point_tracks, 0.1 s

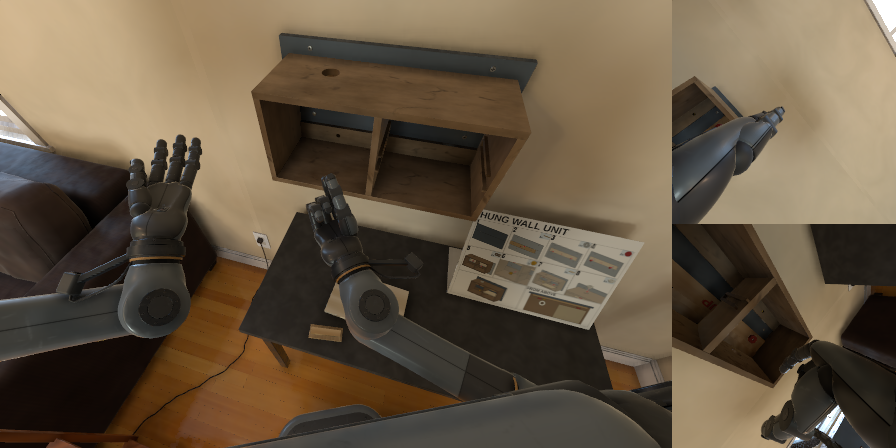R -18 -68 481, -30 -94 -16, -25 -8 96, 46, tips 17 3 124, 27 88 125, 6 44 75, -13 40 67. L -266 -112 366, -4 -90 -44, 8 43 -90, 28, tips 58 -103 74, 33 -143 97, 6 -153 101, -22 -144 97. Base. Head -9 52. Camera 870, 0 -62 -78
0: (345.2, 247.7, 0.501)
1: (329.4, 182.6, 0.449)
2: (321.0, 184.6, 0.513)
3: (0.017, 0.003, 0.124)
4: (0.027, 0.088, 0.125)
5: (0.006, 0.044, 0.075)
6: (-0.013, 0.040, 0.067)
10: (162.0, 220.6, 0.418)
11: (122.7, 141.6, 0.344)
12: (143.6, 135.8, 0.387)
13: (0.058, -0.103, 0.074)
14: (0.033, -0.143, 0.097)
15: (0.006, -0.153, 0.101)
16: (-0.022, -0.144, 0.097)
base: (0.000, 0.000, 0.000)
head: (-0.153, 0.902)

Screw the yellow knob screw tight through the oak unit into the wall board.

0: (349.7, 261.3, 0.529)
1: (326.5, 201.6, 0.502)
2: (320.3, 206.4, 0.552)
3: (0.017, 0.015, 0.124)
4: (0.026, 0.077, 0.125)
10: (161.7, 220.6, 0.419)
11: (122.3, 141.6, 0.345)
12: (143.3, 135.9, 0.388)
13: (0.058, -0.104, 0.074)
14: (0.033, -0.142, 0.097)
15: (0.006, -0.153, 0.102)
